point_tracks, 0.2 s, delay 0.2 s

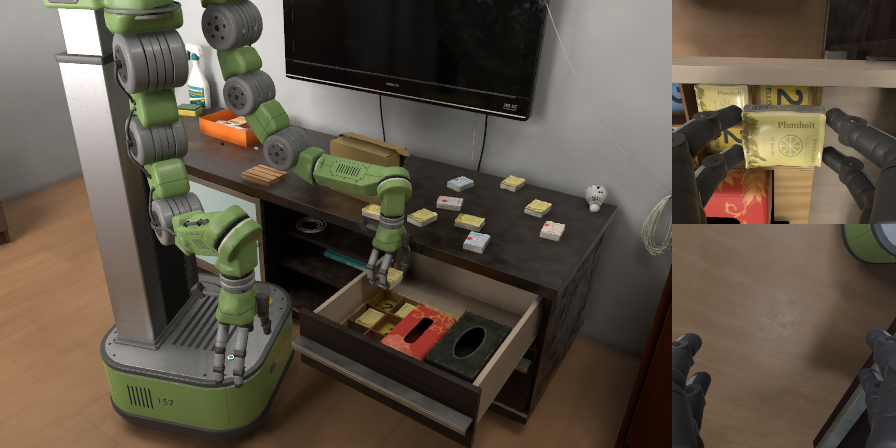R -170 237 1096, 0 88 47, 24 -46 86, 126, tips 18 -74 147, 18 74 147, -18 74 147, -18 -74 147. L 134 131 1508, -1 88 48, 60 -38 71, 65, tips 18 40 147, 18 -41 147, -18 -41 147, -18 40 147. Base. Camera 1271, 0 -88 -47
0: (238.6, 297.5, 1.039)
1: (228.1, 377.2, 1.033)
2: (257.3, 326.4, 1.158)
3: (0.018, -0.074, 0.147)
4: (0.018, 0.074, 0.147)
5: (-0.018, 0.074, 0.147)
6: (-0.018, -0.074, 0.147)
10: (389.9, 233.3, 1.451)
11: (396.0, 267.0, 1.538)
12: (378.4, 281.5, 1.478)
13: (0.018, 0.040, 0.147)
14: (0.018, -0.041, 0.147)
15: (-0.018, -0.041, 0.147)
16: (-0.018, 0.040, 0.147)
base: (0.000, 0.000, 0.000)

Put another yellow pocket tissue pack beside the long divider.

0: (238.6, 297.4, 1.039)
1: (228.1, 377.1, 1.033)
2: (257.3, 326.4, 1.158)
10: (387.6, 249.0, 1.475)
11: (393.8, 281.5, 1.561)
12: (376.8, 296.0, 1.502)
13: (0.018, 0.039, 0.147)
14: (0.018, -0.039, 0.147)
15: (-0.018, -0.040, 0.147)
16: (-0.018, 0.039, 0.147)
